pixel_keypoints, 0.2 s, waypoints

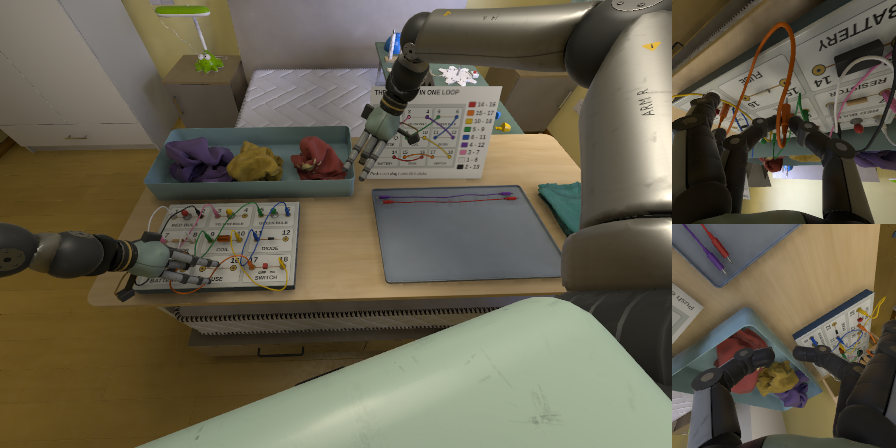R 78 -174 713, -34 65 68, -37 57 -73, 18, tips 0 -19 129, 23 102 129, 0 17 130, -23 102 130. L -369 84 648, 26 15 95, -86 -42 30, 5, tips 0 14 145, 23 -78 145, 0 -9 147, -23 -78 145. Base. Head -19 54. Camera 685, 0 -58 -81

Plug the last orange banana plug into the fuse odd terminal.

R553350523537403530537417527t500501500i500499501m500501500r500502498 L309552522352550516357555520t500489496i500500500m500517492r500500500 B500500500 E500500
